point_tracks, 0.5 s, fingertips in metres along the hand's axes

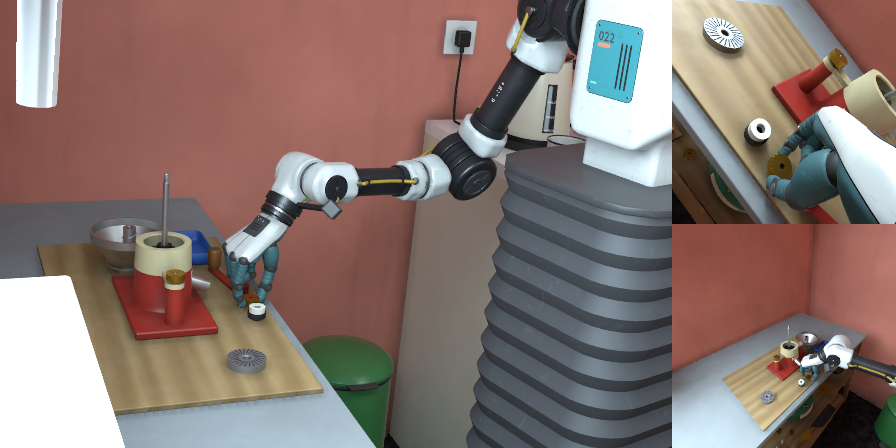R -142 123 1695, -9 94 33, -73 16 -66, 13, tips 16 27 124, 15 65 125, 6 45 62, -10 43 56, -22 42 51. Base. Camera 714, 8 -94 -33
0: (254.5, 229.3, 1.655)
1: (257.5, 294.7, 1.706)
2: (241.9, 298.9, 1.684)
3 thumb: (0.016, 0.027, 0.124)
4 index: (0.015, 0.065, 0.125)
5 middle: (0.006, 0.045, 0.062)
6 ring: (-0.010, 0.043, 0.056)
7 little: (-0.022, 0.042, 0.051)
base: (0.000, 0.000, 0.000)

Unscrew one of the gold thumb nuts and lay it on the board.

0: (254.1, 231.2, 1.656)
1: (254.0, 297.4, 1.703)
2: (244.5, 299.9, 1.690)
3 thumb: (0.017, 0.040, 0.121)
4 index: (0.017, 0.053, 0.122)
7 little: (-0.021, 0.041, 0.051)
base: (0.000, 0.000, 0.001)
